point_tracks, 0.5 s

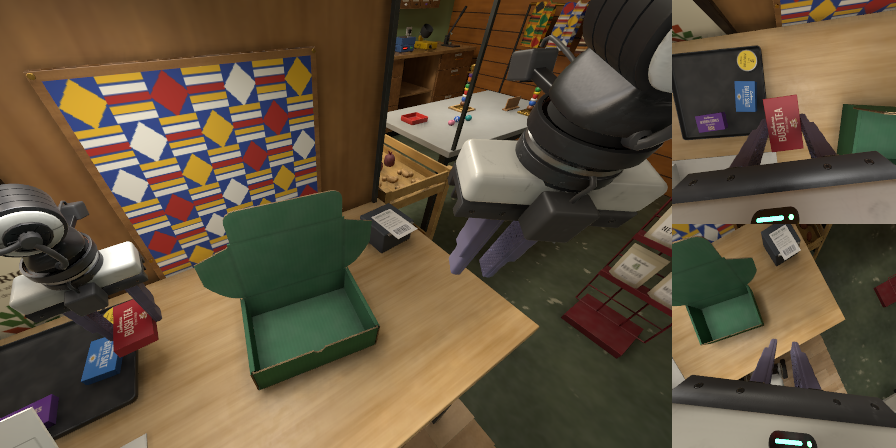R 169 48 335, 2 58 82, 99 7 -8, 26. L -354 172 475, -8 68 73, 84 -34 41, 56. Base. Camera 1363, 0 -76 -64
0: (525.8, 199.2, 0.237)
1: (452.8, 260.5, 0.337)
2: (491.7, 263.7, 0.333)
10: (93.9, 286.1, 0.387)
11: (157.2, 310.6, 0.490)
12: (107.0, 332.1, 0.459)
base: (0.000, 0.000, 0.000)

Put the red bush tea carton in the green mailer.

0: (525.9, 199.1, 0.237)
1: (452.8, 260.4, 0.337)
2: (491.6, 263.6, 0.333)
10: (194.1, 287.3, 0.397)
11: (237.0, 313.6, 0.496)
12: (194.9, 327.8, 0.475)
